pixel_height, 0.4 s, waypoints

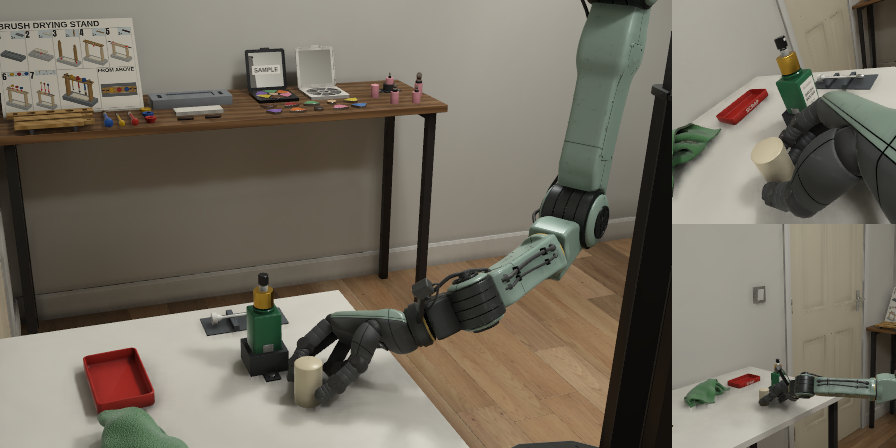R -23 659 1048, -62 56 -55, -66 0 75, 35, tips 21 27 149, 30 82 150, 7 81 150, -14 51 67. Camera 685, 1 37 93, 100 -2 0

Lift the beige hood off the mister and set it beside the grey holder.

R311381027500502499510t499495499i500508499m500508499r500499504
